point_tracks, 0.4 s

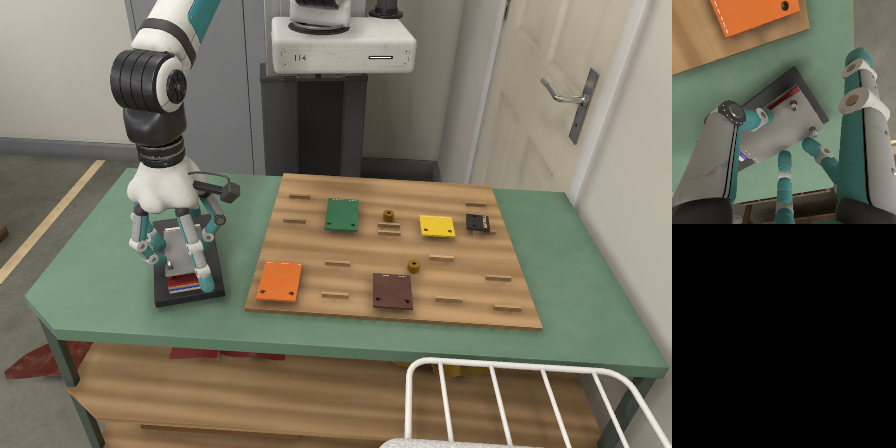R -234 34 767, -3 81 58, -96 14 -25, 49, tips 0 -33 146, 100 -32 140, 18 27 146, -18 27 146, -90 -29 145. Base. Camera 540, 3 -82 -57
0: (165.5, 175.9, 0.698)
1: (202.2, 242.1, 0.776)
2: (154.1, 249.2, 0.758)
3: (0.000, -0.033, 0.146)
4: (0.100, -0.032, 0.140)
5: (0.018, 0.027, 0.146)
6: (-0.018, 0.027, 0.146)
7: (-0.090, -0.029, 0.145)
base: (0.000, 0.000, 0.000)

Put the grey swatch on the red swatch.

0: (167.1, 184.3, 0.706)
1: (198.4, 249.8, 0.782)
2: (160.8, 255.5, 0.768)
3: (0.000, -0.027, 0.144)
4: (0.100, -0.033, 0.140)
5: (0.017, 0.023, 0.144)
6: (-0.016, 0.022, 0.144)
